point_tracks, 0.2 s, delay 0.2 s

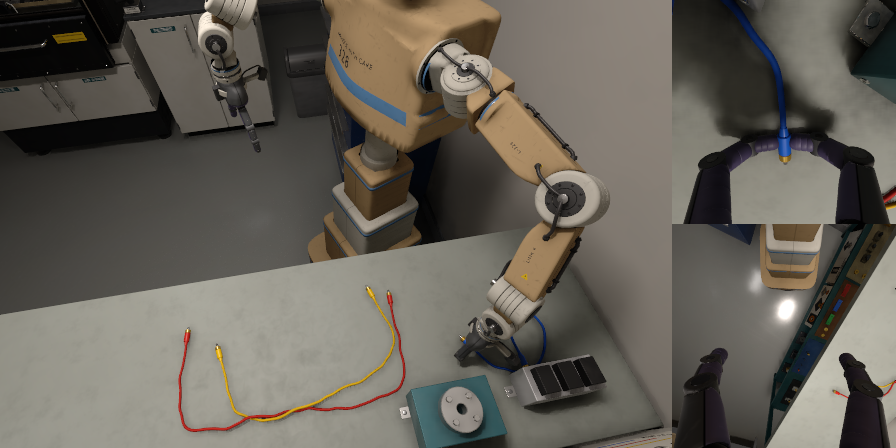R -226 -236 900, 3 55 83, 52 71 -49, 126, tips 0 -74 146, 0 74 147. L 334 307 920, -1 52 85, -75 56 -35, 8, tips 0 13 129, 0 -12 129. Base. Camera 941, -3 -56 -83
0: (230.9, 85.8, 0.800)
1: (232.5, 111.4, 0.936)
2: (255.8, 145.6, 0.865)
3: (0.000, -0.074, 0.146)
4: (0.000, 0.074, 0.147)
10: (483.7, 331.5, 0.818)
11: (463.3, 348.0, 0.915)
12: (470.2, 340.5, 0.925)
13: (0.000, 0.013, 0.129)
14: (0.000, -0.012, 0.129)
base: (0.000, 0.000, 0.000)

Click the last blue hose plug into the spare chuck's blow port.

0: (230.9, 85.7, 0.800)
1: (232.5, 111.4, 0.936)
2: (255.7, 145.5, 0.865)
10: (485.9, 328.9, 0.804)
11: (465.9, 344.8, 0.903)
12: (470.9, 339.4, 0.910)
13: (0.000, -0.001, 0.121)
14: (0.000, 0.009, 0.116)
